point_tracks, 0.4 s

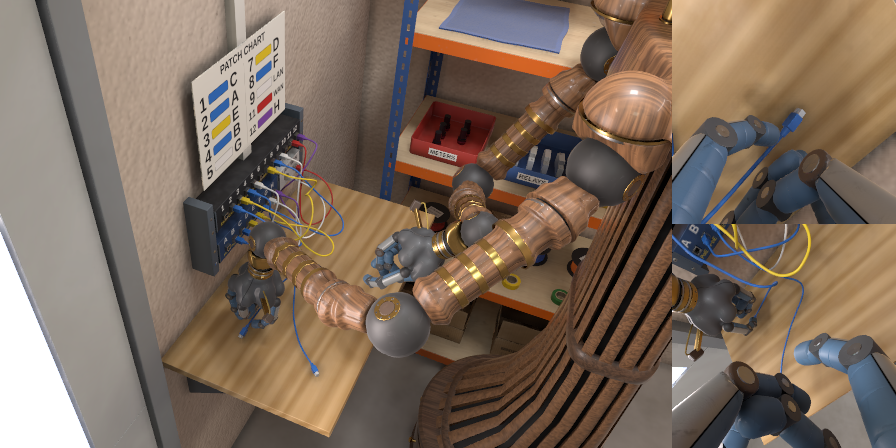R 88 107 1421, -73 33 59, 57 77 29, 0, tips 0 18 152, 27 0 179, 0 -24 110, -27 0 179. L -217 234 1533, -24 71 67, -44 53 -72, 0, tips 0 -33 116, 20 0 179, -1 8 148, -20 0 179. Base. Camera 1254, 5 -75 -66
0: (415.5, 254.1, 1.350)
1: (370.8, 266.3, 1.418)
2: (375.6, 272.7, 1.424)
3: (0.000, 0.018, 0.152)
4: (0.027, 0.000, 0.179)
5: (0.000, -0.024, 0.110)
6: (-0.027, 0.000, 0.179)
10: (255.2, 286.3, 1.453)
11: (245.7, 319.6, 1.526)
12: (250.0, 314.4, 1.540)
13: (0.000, -0.033, 0.116)
14: (0.020, 0.000, 0.179)
15: (-0.001, 0.008, 0.148)
16: (-0.020, 0.000, 0.179)
base: (0.000, 0.000, 0.000)

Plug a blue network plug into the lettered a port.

0: (415.4, 254.1, 1.350)
1: (370.7, 266.2, 1.418)
2: (375.6, 272.7, 1.424)
3: (0.000, 0.021, 0.151)
5: (0.000, -0.026, 0.113)
6: (-0.028, 0.000, 0.179)
10: (255.4, 291.2, 1.466)
11: (244.5, 324.1, 1.537)
12: (248.7, 318.9, 1.552)
13: (0.000, -0.034, 0.121)
14: (0.021, 0.001, 0.179)
15: (0.000, 0.017, 0.140)
16: (-0.020, 0.001, 0.179)
